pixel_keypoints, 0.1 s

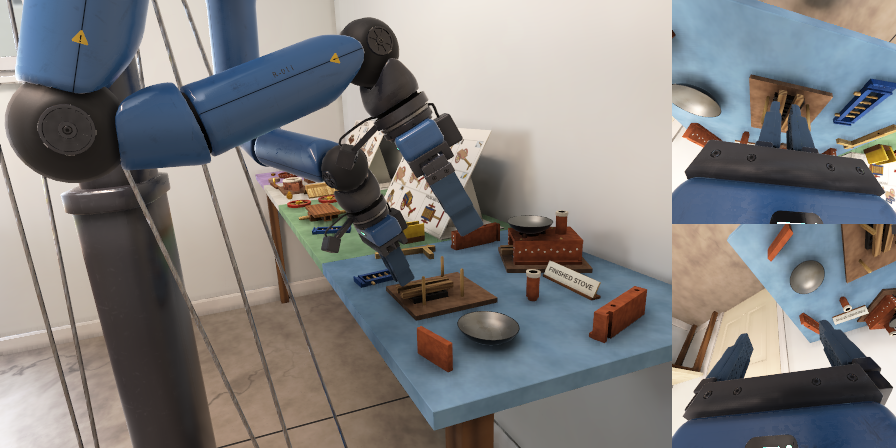R 156 -17 561, 54 82 19, 7 -27 96, 94. L 118 90 792, 46 81 36, -32 -23 92, 14. Base. Camera 376, -9 -96 -27

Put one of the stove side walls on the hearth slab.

R573357500 L539461526561536537575549513 B500500500
